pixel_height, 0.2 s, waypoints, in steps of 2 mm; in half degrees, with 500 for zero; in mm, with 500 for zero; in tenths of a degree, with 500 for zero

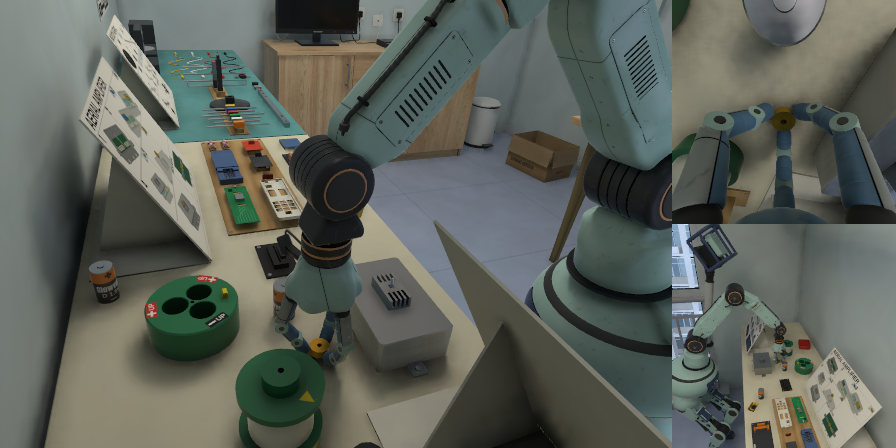R 6 451 433, 0 100 0, 99 0 14, 26, tips 0 -21 147, 17 10 147, -18 11 146. Base. Camera 1287, 3 51 86, 100 -6 0

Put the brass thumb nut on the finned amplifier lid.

R319344418500500500483t500502500i496498500m504498500 B500500500
